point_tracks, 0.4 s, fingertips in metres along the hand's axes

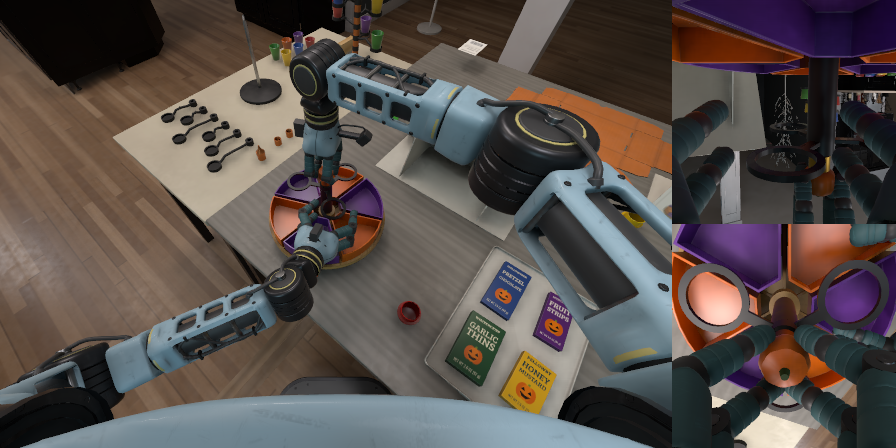R -24 -110 609, 0 55 84, -27 81 -52, 11, tips 19 -13 130, 19 14 130, -19 7 129, -19 -5 129. L -7 -17 622, 31 -59 75, -95 -27 18, 72, tips 19 44 131, 19 -44 131, -19 -44 131, -19 44 131. Base. Head 0 57. Camera 654, 0 -54 -84
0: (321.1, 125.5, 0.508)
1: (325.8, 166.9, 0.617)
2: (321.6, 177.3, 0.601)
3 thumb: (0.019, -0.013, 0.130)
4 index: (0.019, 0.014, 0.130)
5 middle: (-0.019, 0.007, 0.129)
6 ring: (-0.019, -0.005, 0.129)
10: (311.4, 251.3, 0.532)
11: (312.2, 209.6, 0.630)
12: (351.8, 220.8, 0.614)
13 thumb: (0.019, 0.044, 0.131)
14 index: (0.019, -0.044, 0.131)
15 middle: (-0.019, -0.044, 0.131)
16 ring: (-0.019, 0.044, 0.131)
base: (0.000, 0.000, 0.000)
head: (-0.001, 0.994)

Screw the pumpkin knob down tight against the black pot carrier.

0: (321.5, 125.9, 0.507)
1: (328.1, 171.5, 0.610)
2: (319.0, 173.0, 0.607)
3 thumb: (0.018, 0.007, 0.120)
4 index: (0.019, -0.016, 0.112)
5 middle: (-0.019, -0.017, 0.115)
6 ring: (-0.019, 0.020, 0.113)
10: (311.5, 251.6, 0.532)
11: (312.3, 209.8, 0.630)
12: (351.8, 221.0, 0.613)
16 ring: (-0.019, 0.045, 0.131)
head: (-0.003, 0.994)
